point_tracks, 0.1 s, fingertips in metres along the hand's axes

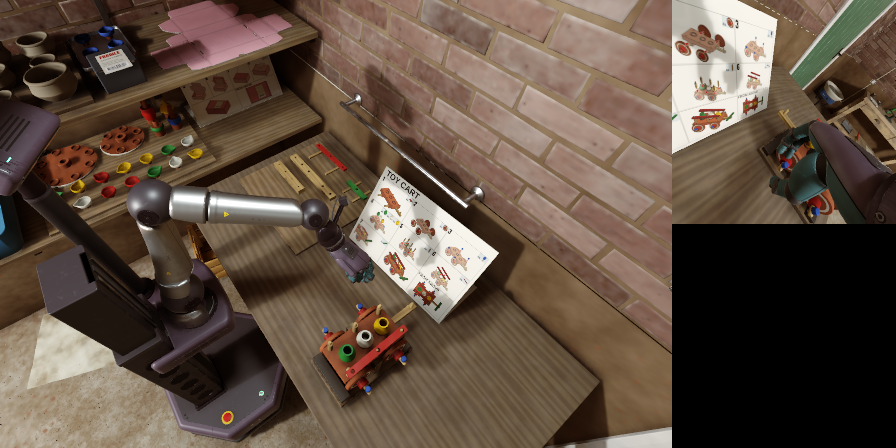R 55 134 982, 1 60 80, 87 39 -30, 34, tips 15 22 124, 24 71 125, 6 71 126, -10 40 66, -21 39 60. Base. Camera 1865, -1 -59 -81
0: (356.4, 247.9, 0.886)
1: (346.3, 267.1, 0.990)
2: (363.4, 275.3, 0.974)
3 thumb: (0.015, 0.022, 0.124)
4 index: (0.024, 0.071, 0.125)
5 middle: (0.006, 0.071, 0.126)
6 ring: (-0.010, 0.040, 0.066)
7 little: (-0.021, 0.039, 0.060)
base: (0.000, 0.000, 0.000)

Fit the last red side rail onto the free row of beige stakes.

0: (352.5, 229.2, 0.933)
1: (342.7, 250.0, 1.036)
2: (359.9, 255.8, 1.024)
